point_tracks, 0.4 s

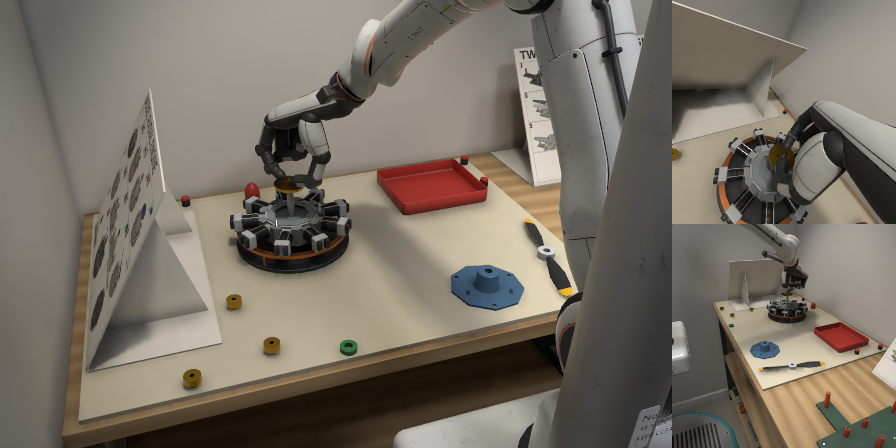R -84 -71 1082, -13 89 43, -80 -35 48, 7, tips 24 46 154, 26 84 156, 9 64 89, -15 61 79, -31 60 72. Base. Camera 628, -2 -86 -52
0: (294.8, 117.9, 1.031)
1: (293.7, 185.7, 1.076)
2: (281.9, 180.8, 1.089)
3: (0.024, 0.046, 0.154)
4: (0.026, 0.084, 0.156)
5: (0.009, 0.064, 0.089)
6: (-0.015, 0.061, 0.079)
7: (-0.031, 0.060, 0.072)
base: (0.000, 0.000, 0.000)

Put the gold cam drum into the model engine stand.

0: (295.1, 126.6, 1.039)
1: (292.3, 192.8, 1.085)
2: (283.8, 189.1, 1.095)
3: (0.025, 0.050, 0.152)
4: (0.026, 0.080, 0.154)
7: (-0.030, 0.059, 0.073)
